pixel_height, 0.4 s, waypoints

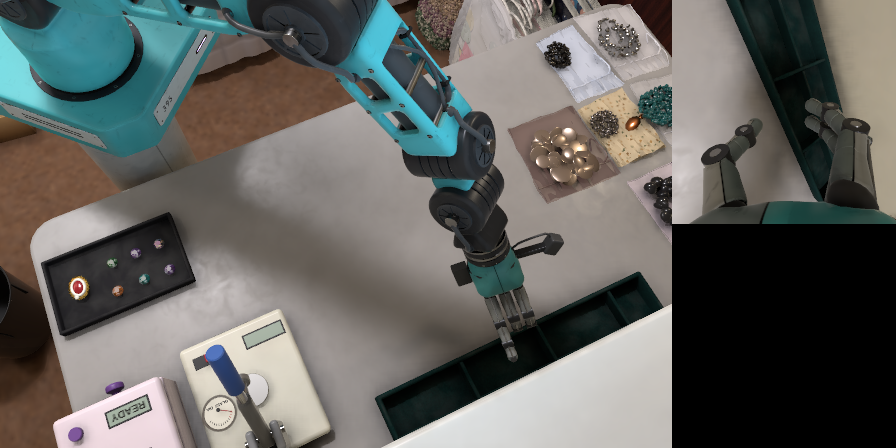R 256 781 165, 42 79 -44, 4 -51 -86, 45, tips 0 -30 121, 19 29 123, 0 29 123, -19 82 112. Camera 865, 0 93 35, 100 0 0

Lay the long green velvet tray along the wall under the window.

R485258117499500499535t500482500i500517500m500517500r500502498
